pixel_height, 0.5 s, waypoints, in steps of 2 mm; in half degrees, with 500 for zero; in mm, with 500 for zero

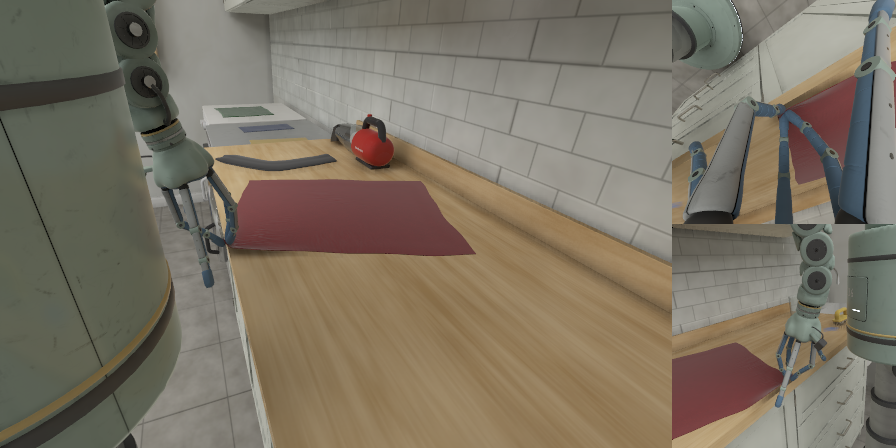R -200 333 565, 28 95 14, 85 -32 43, 1, tips 0 -7 194, 136 -44 168, 4 5 194, -4 5 194, -134 -44 170. Camera 1261, 1 47 88, 100 -3 0

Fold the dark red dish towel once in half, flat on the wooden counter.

R224234467498500504517t500524489i488504510m487483490r512483490l511503509
